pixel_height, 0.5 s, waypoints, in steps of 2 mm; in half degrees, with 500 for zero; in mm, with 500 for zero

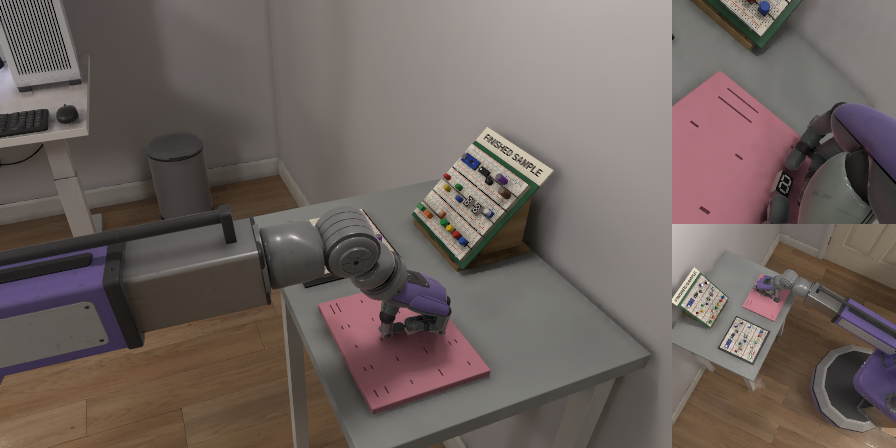R 108 567 561, 0 100 0, 94 0 35, 10, tips 17 27 104, 18 68 105, 6 36 87, -9 31 78, -18 32 70. Camera 1379, 0 56 83, 100 1 0

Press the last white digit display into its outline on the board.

R411330406500500500491t500505500i500492498m500500499r500500499l501500500
